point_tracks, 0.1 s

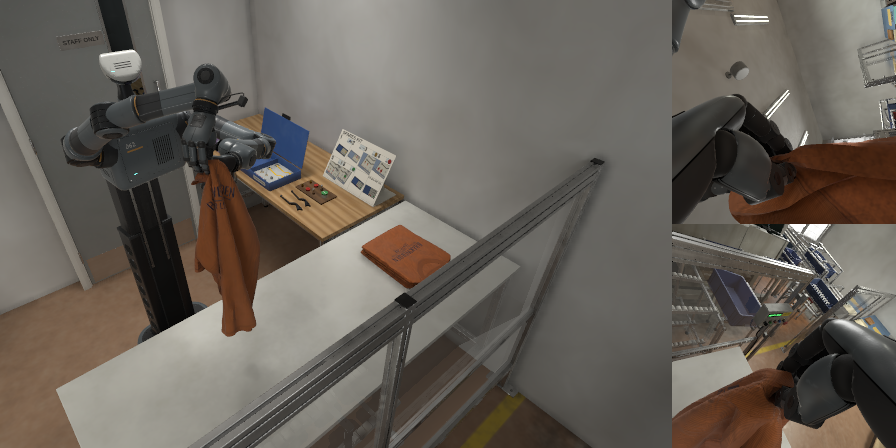R -341 -151 1165, -3 83 55, -25 53 -81, 0, tips 17 44 121, 24 58 125, 6 55 125, -13 49 121. L -359 -108 1273, 21 67 -71, 83 26 49, 0, tips 17 -44 121, 24 -57 125, 6 -54 125, -13 -49 121. Base. Camera 2195, 2 -80 -60
0: (199.4, 121.8, 1.099)
1: (207.4, 164.0, 1.173)
2: (203.6, 167.2, 1.157)
3: (0.017, 0.044, 0.121)
4: (0.024, 0.058, 0.125)
5: (0.006, 0.055, 0.125)
6: (-0.013, 0.049, 0.121)
10: (210.1, 161.6, 1.358)
11: (213.7, 186.7, 1.277)
12: (206.9, 184.5, 1.268)
13: (0.017, -0.044, 0.121)
14: (0.024, -0.057, 0.125)
15: (0.006, -0.054, 0.125)
16: (-0.013, -0.049, 0.121)
base: (0.000, 0.000, 0.000)

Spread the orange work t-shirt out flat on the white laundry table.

0: (201.3, 120.5, 1.101)
1: (208.5, 163.2, 1.173)
2: (205.0, 166.3, 1.156)
3: (0.021, 0.069, 0.108)
4: (0.023, 0.037, 0.116)
5: (0.006, 0.044, 0.119)
6: (-0.013, 0.050, 0.121)
10: (210.3, 159.1, 1.355)
11: (213.0, 184.9, 1.277)
12: (206.7, 182.1, 1.266)
13: (0.021, -0.069, 0.108)
14: (0.022, -0.034, 0.115)
15: (0.006, -0.043, 0.120)
